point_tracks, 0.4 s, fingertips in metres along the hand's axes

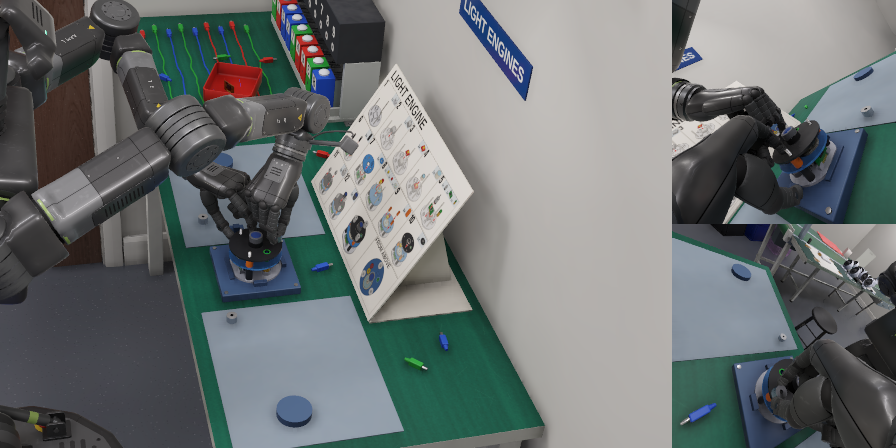R -103 17 1888, -6 81 58, -47 49 -73, 5, tips 14 33 124, 16 60 125, 7 45 63, -10 43 56, -22 42 51. L -172 11 1922, 39 87 29, -74 10 66, 28, tips 15 -17 125, 15 -77 126, 6 -44 75, -10 -40 66, -21 -39 60. Base. Camera 1246, 8 -79 -60
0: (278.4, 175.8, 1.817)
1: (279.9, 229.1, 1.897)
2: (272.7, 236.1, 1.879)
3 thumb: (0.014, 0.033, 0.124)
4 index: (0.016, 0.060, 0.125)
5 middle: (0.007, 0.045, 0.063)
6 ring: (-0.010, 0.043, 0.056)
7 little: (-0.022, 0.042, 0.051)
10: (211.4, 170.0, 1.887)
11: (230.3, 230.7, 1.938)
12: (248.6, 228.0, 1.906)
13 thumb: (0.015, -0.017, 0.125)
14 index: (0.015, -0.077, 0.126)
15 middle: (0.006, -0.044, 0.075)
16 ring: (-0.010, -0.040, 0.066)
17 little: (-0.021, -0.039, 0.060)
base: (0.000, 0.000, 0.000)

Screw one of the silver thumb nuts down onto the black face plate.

0: (279.0, 175.8, 1.817)
1: (278.3, 228.3, 1.898)
2: (275.1, 237.2, 1.876)
3 thumb: (0.014, 0.030, 0.124)
4 index: (0.016, 0.062, 0.126)
6 ring: (-0.010, 0.044, 0.055)
7 little: (-0.021, 0.041, 0.052)
10: (211.8, 171.3, 1.888)
11: (230.6, 231.9, 1.940)
12: (248.2, 229.5, 1.909)
14 index: (0.016, -0.072, 0.125)
16 ring: (-0.010, -0.040, 0.067)
